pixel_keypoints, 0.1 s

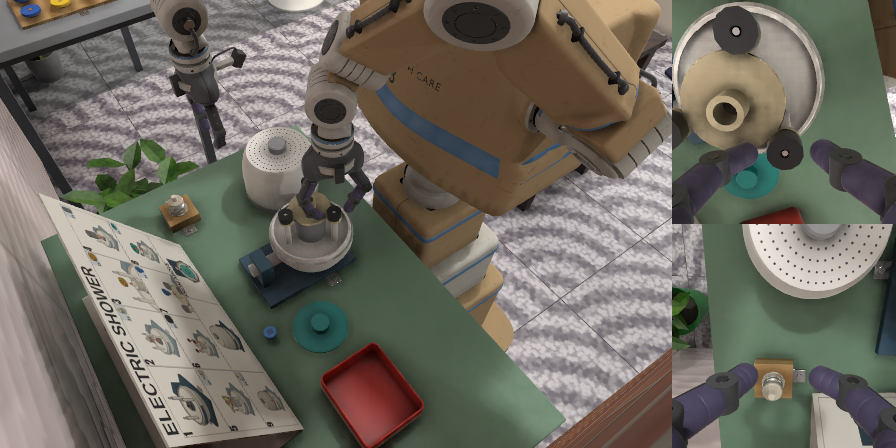R -220 -160 922, 0 60 80, 55 67 -50, 33, tips 0 -25 146, 0 24 147. L -4 -24 854, 1 60 80, 96 -23 17, 34, tips 0 25 146, 0 -25 147. Base. Camera 831, 0 -60 -80

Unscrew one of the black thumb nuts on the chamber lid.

R361280500368349501383378499t500500500i500500500 L496401503512473503481484503t500501500i500500500
